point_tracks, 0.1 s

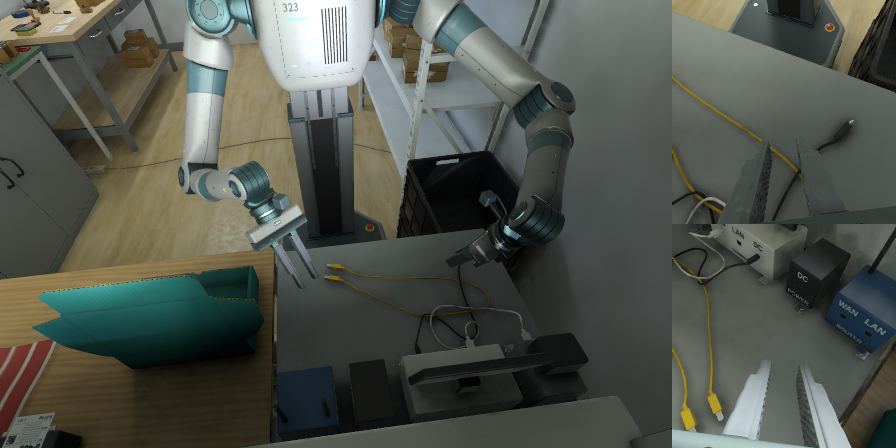R -69 128 771, 46 86 23, -75 52 -41, 28. L 309 87 839, -23 36 91, 78 -48 39, 28. Base. Camera 788, -5 -67 -74
0: (280.2, 234.1, 0.743)
1: (313.8, 271.5, 0.781)
2: (297.6, 283.5, 0.761)
10: (486.0, 242.8, 0.731)
11: (461.6, 252.1, 0.849)
12: (449.5, 262.0, 0.830)
base: (0.000, 0.000, 0.000)

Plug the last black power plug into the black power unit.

0: (280.1, 234.1, 0.743)
1: (313.7, 271.4, 0.781)
2: (297.6, 283.5, 0.761)
10: (485.6, 240.0, 0.741)
11: (466.9, 248.8, 0.860)
12: (451.7, 255.2, 0.848)
